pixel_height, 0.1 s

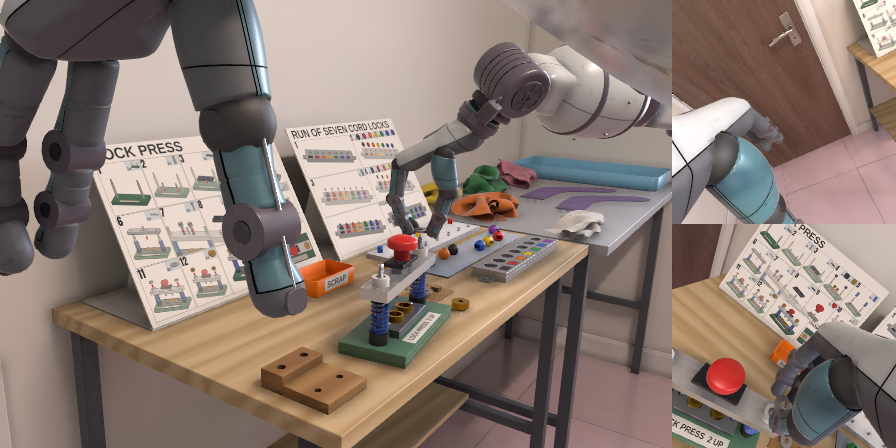R 137 232 933, 0 100 0, -88 0 48, 16, tips 22 39 154, 34 75 155, 8 76 155. L -87 81 269, 0 100 0, 88 0 -47, 119, tips 22 14 152, 30 -130 154, 6 -130 154. Base. Camera 387, 0 24 97, 100 -2 0

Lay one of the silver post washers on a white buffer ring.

R421223155500500500485t500506498i500498499m501498499 L143249306 B500500500
